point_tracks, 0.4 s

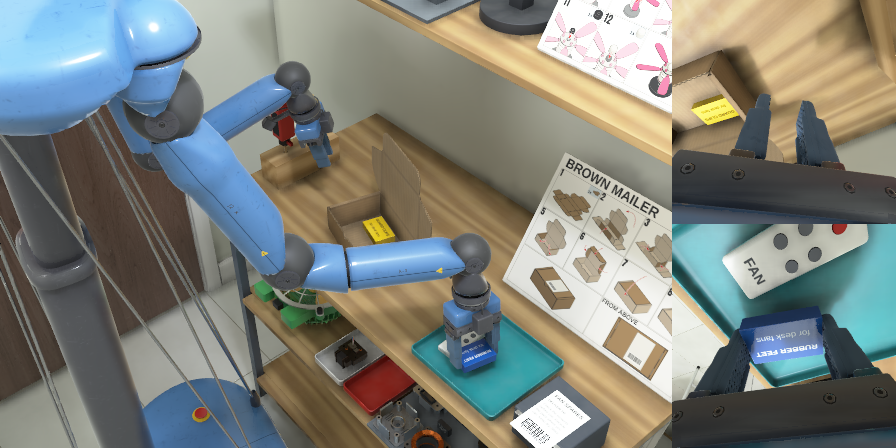R 259 241 1590, 12 84 52, 91 -31 29, 69. L -26 -154 1916, 29 66 70, 12 -75 66, 28. Base. Camera 1282, -5 -75 -65
0: (470.6, 300.6, 1.527)
1: (452.6, 359.9, 1.577)
2: (493.1, 343.2, 1.603)
10: (307.0, 115.5, 1.832)
11: (324.8, 147.8, 1.931)
12: (322.0, 162.5, 1.900)
base: (0.000, 0.000, 0.000)

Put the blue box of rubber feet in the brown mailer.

0: (454.3, 263.6, 1.504)
1: (442.4, 325.8, 1.553)
2: (476.4, 303.9, 1.588)
10: (306.8, 115.4, 1.832)
11: (324.6, 147.7, 1.931)
12: (321.8, 162.5, 1.900)
